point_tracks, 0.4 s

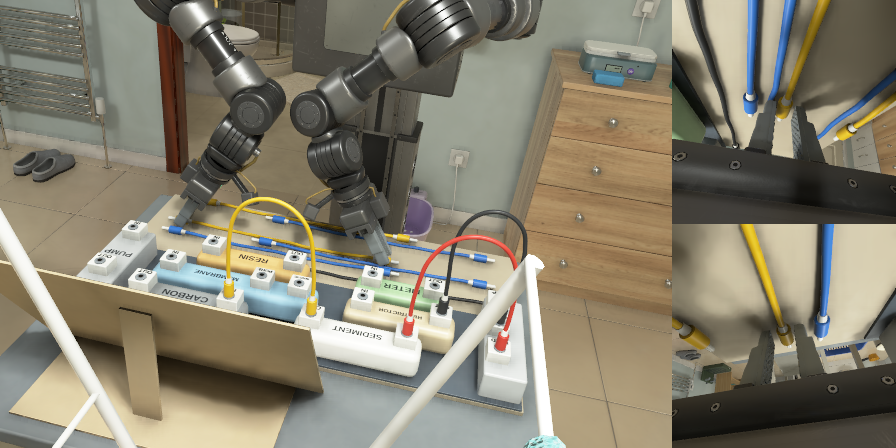R -291 -16 1157, -57 64 51, -18 51 -84, 24. L 86 55 1100, 42 82 38, 21 -49 84, 19. Base. Camera 648, 9 -85 -53
0: (212.7, 171.8, 1.096)
1: (188.1, 209.2, 1.176)
2: (179.2, 220.5, 1.139)
10: (355.3, 198.0, 1.054)
11: (383.8, 247.6, 1.116)
12: (380.7, 258.9, 1.083)
base: (0.000, 0.000, 0.000)

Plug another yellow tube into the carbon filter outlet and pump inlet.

0: (212.0, 172.7, 1.095)
1: (185.3, 212.9, 1.165)
2: (181.1, 218.1, 1.148)
10: (355.3, 199.7, 1.055)
11: (382.8, 251.8, 1.109)
12: (381.2, 257.7, 1.093)
